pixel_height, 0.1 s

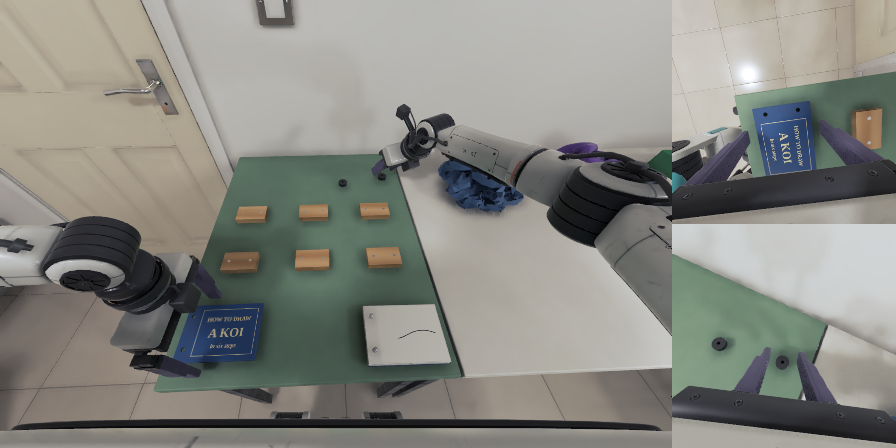R 150 466 619, -23 79 57, 93 0 38, 50. L -247 469 137, 0 100 0, -4 0 100, 128. Base. Head 0 50. Camera 509, 0 77 64, 100 0 0

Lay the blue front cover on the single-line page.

R383168043 L205329032500500500500 B500500500
